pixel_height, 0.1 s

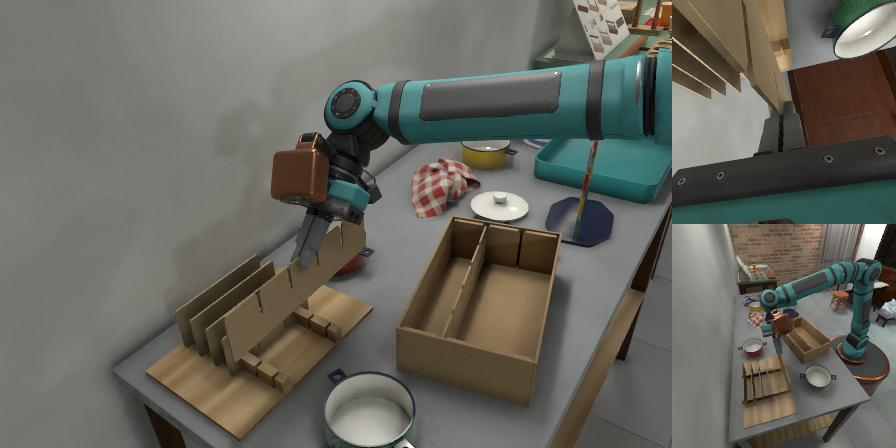R -83 465 637, -43 70 -57, 80 0 -60, 2. Camera 650, -4 54 84, 100 7 0

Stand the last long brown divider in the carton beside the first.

R355247189500494500498
